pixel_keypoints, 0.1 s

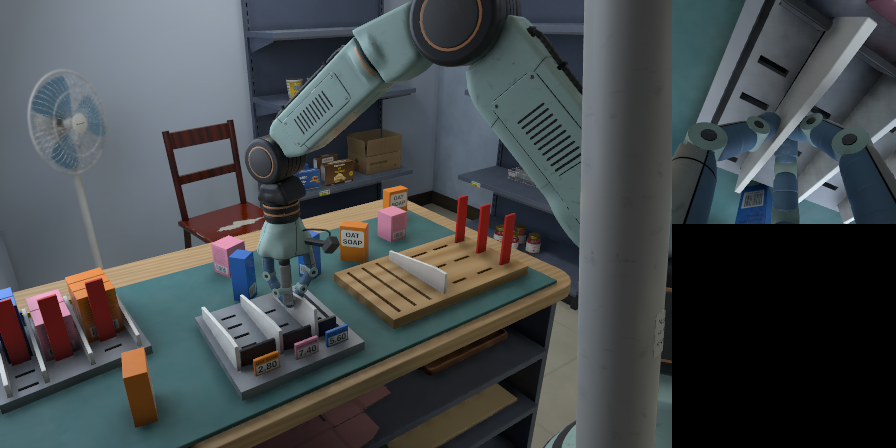R -79 130 854, 6 93 35, -85 23 -47, 0, tips 0 -11 146, 5 5 146, -5 5 145. Base. Camera 1378, -3 -92 -40

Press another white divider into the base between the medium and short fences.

R448513502467601512440614494t500528480i472479472m529481472 B500500500
